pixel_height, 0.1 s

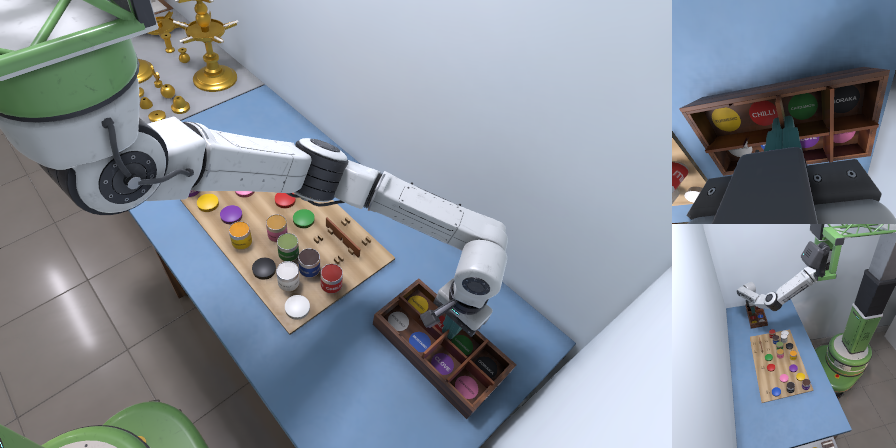R 262 871 425, 0 100 0, 66 0 -75, 4. Base. Camera 935, 2 78 63, 100 -3 0

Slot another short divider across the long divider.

R449331053500500500496
